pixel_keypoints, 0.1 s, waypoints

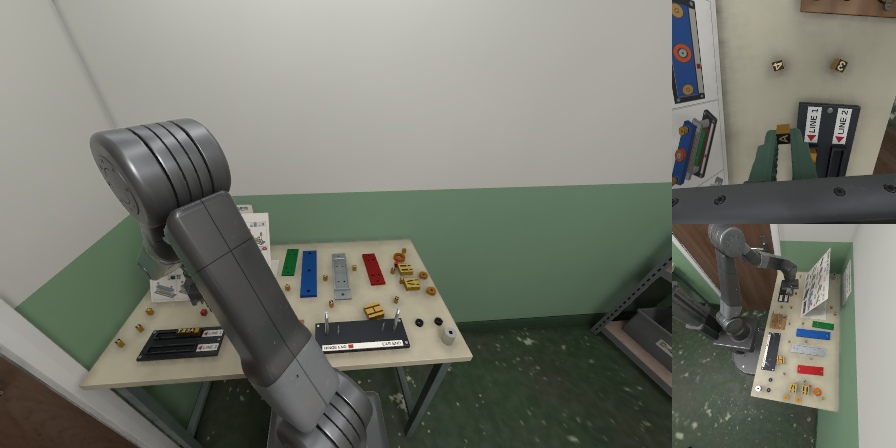R -359 239 704, 0 82 57, 22 55 -80, 12. Base. Camera 678, 0 -83 -56

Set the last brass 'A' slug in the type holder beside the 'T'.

R333589460351628456348638469 B500500500
